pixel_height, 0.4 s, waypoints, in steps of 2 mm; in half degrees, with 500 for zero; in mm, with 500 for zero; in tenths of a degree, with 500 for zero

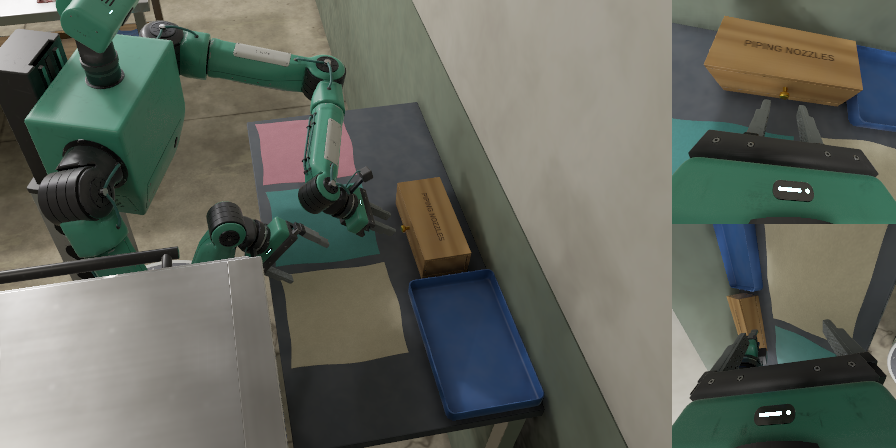R -70 1134 890, 71 69 12, -65 71 -25, 110. L 116 1192 1046, 76 64 15, 18 2 -98, 40. Base. Camera 2126, 0 75 66, 100 0 0

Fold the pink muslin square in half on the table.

R303229546 L389193518 B500500500
